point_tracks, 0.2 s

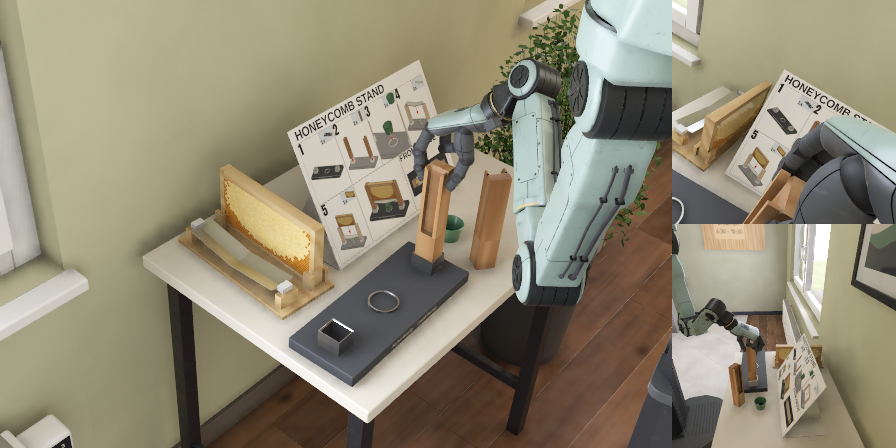R 192 -89 1735, -16 85 50, -78 -42 47, 36, tips 19 29 148, 30 84 150, 9 84 149, -13 51 67. Base. Camera 1233, 5 -79 -61
0: (452.4, 116.6, 1.675)
1: (450.7, 181.2, 1.721)
2: (425.8, 169.4, 1.748)
3: (0.019, 0.029, 0.148)
4: (0.030, 0.084, 0.150)
5: (0.009, 0.084, 0.149)
6: (-0.013, 0.051, 0.067)
base: (0.000, 0.000, 0.000)

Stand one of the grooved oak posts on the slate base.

0: (452.2, 119.3, 1.677)
1: (447.2, 182.2, 1.727)
2: (428.8, 173.4, 1.747)
3: (0.023, 0.060, 0.139)
4: (0.029, 0.068, 0.146)
5: (0.008, 0.069, 0.144)
6: (-0.013, 0.051, 0.068)
